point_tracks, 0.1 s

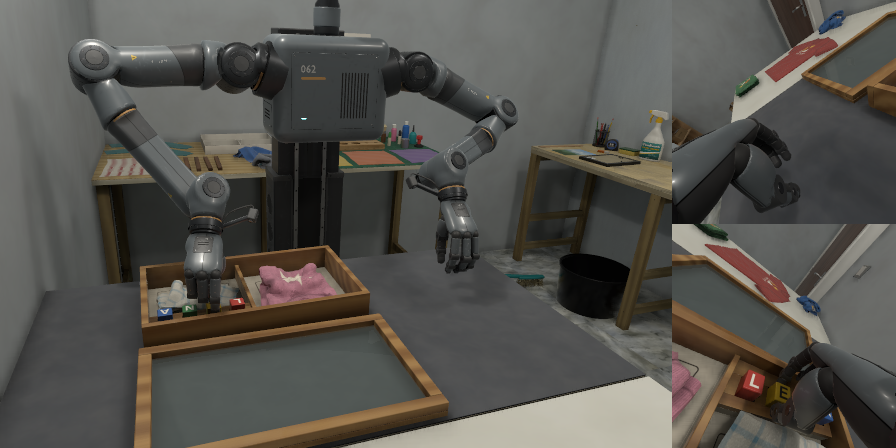R -234 156 948, -4 96 28, 9 28 -96, 10, tips 17 28 123, 25 64 125, 6 45 63, -14 43 56. L 247 84 1116, -13 94 32, -29 -35 89, 33, tips 17 -22 124, 26 -71 124, 6 -71 125, -15 -71 121. Base. Camera 541, 4 -93 -36
0: (209.4, 245.2, 0.914)
1: (212.2, 301.9, 0.962)
2: (209.9, 308.9, 0.933)
3: (0.017, 0.028, 0.123)
4: (0.025, 0.064, 0.125)
5: (0.006, 0.045, 0.063)
6: (-0.014, 0.043, 0.056)
10: (457.4, 210.0, 1.077)
11: (440.6, 256.1, 1.139)
12: (452.1, 266.0, 1.093)
13: (0.017, -0.022, 0.124)
14: (0.026, -0.071, 0.124)
15: (0.006, -0.071, 0.125)
16: (-0.015, -0.071, 0.121)
base: (0.000, 0.000, 0.000)

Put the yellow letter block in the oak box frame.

0: (209.4, 245.6, 0.915)
1: (212.4, 301.7, 0.965)
2: (209.7, 309.9, 0.931)
3: (0.016, 0.024, 0.123)
4: (0.025, 0.068, 0.125)
6: (-0.013, 0.042, 0.056)
10: (457.5, 210.1, 1.077)
11: (440.6, 256.2, 1.139)
12: (452.2, 266.1, 1.092)
13: (0.017, -0.021, 0.124)
14: (0.026, -0.071, 0.125)
15: (0.006, -0.071, 0.124)
16: (-0.014, -0.072, 0.121)
